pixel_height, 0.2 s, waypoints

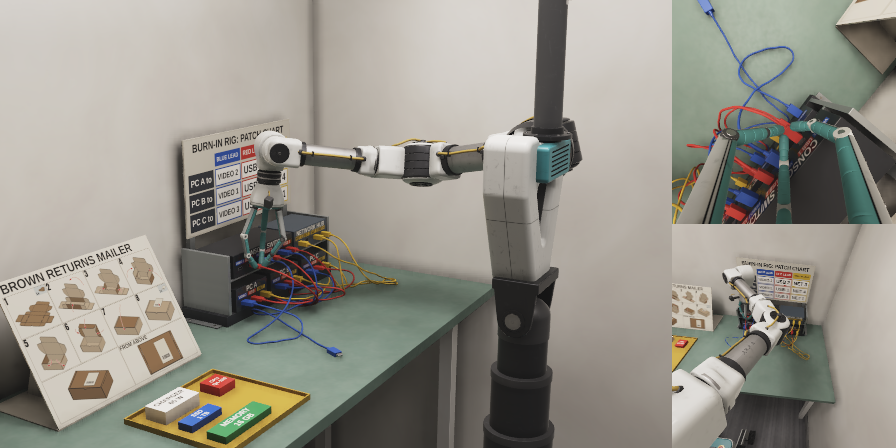R -187 633 2085, -10 99 -6, -91 -7 40, 9, tips 0 -6 199, 14 9 200, -9 5 200. Base. Camera 781, 0 25 97, 100 0 0

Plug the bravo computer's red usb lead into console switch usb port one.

R260262149501499501499t500514495i477491491m523491490 B500499500
